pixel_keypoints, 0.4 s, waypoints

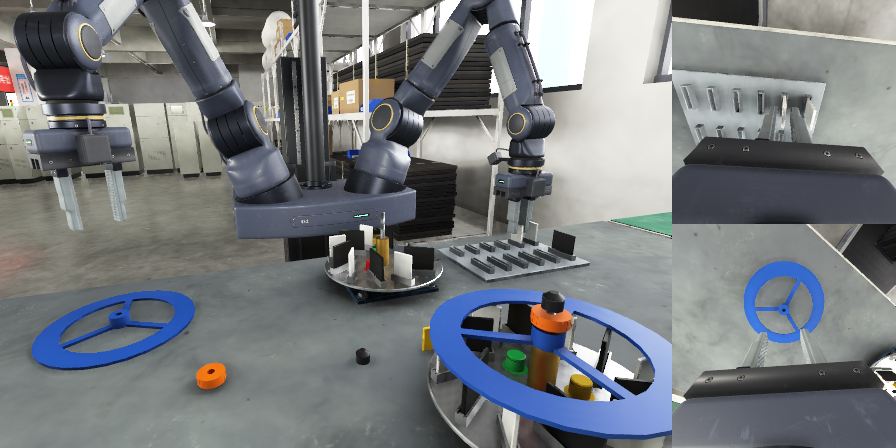R -336 -10 517, 3 96 28, 59 -24 77, 46. L 405 7 814, 3 96 28, 96 -10 26, 18. Base. Camera 296, -3 -96 -28

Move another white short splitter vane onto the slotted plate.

R243357498235496498286480499 L686421499684501496676503502 B500500500
